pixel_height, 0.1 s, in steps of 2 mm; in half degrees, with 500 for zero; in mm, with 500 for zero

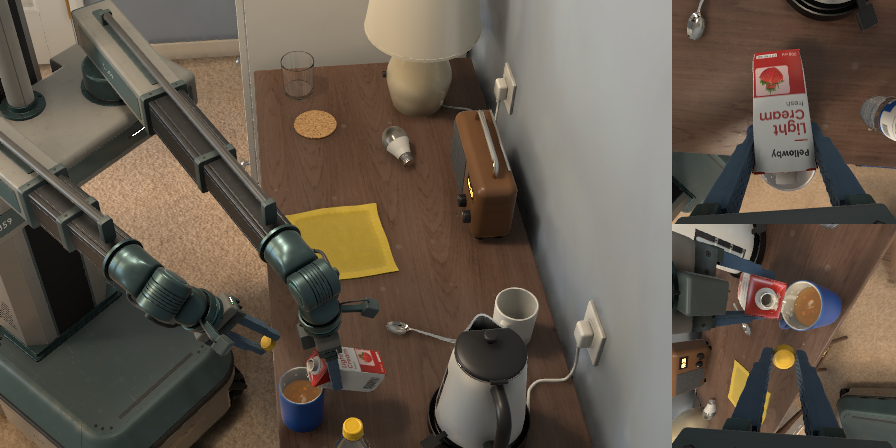R -122 1365 1018, 59 78 21, -70 63 -34, 26. L -9 1417 998, 11 99 4, 25 1 -97, 54. Camera 2302, 0 73 69, 100 0 0

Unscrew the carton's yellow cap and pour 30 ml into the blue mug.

R264340469500500499474 L337367442497500511498
